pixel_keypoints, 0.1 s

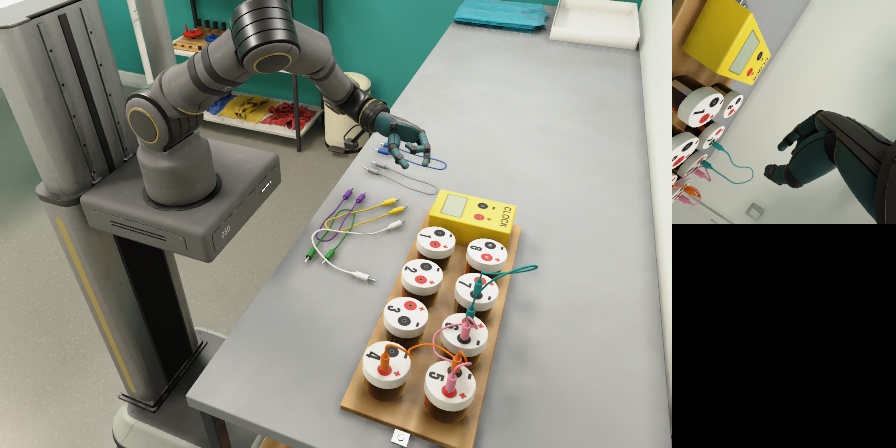R 144 -112 961, 14 80 -59, 99 -11 9, 13, tips 13 21 104, 13 57 105, 5 36 62. Base. Camera 730, -1 -78 -63

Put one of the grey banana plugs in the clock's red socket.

R563341500569409500584406499t500500500i500500500m500499500 B500552500
